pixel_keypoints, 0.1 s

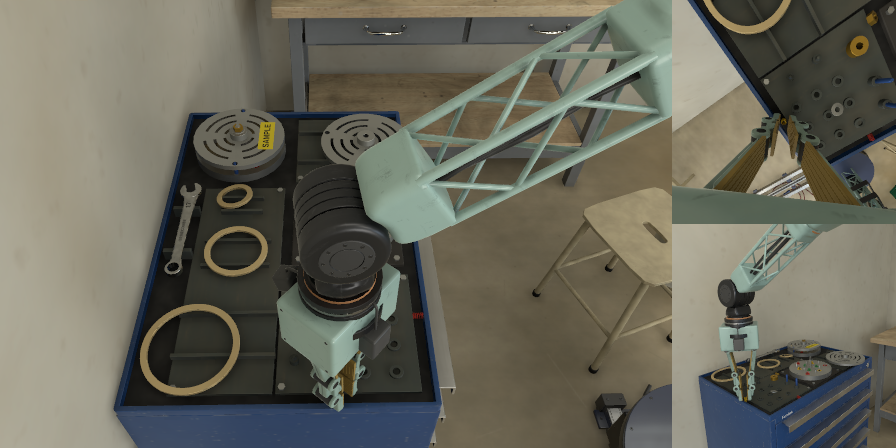R 5 228 784, 0 67 74, 64 -57 51, 17. Camera 763, 0 -67 -74

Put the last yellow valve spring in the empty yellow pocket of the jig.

R502677500497750506507735495
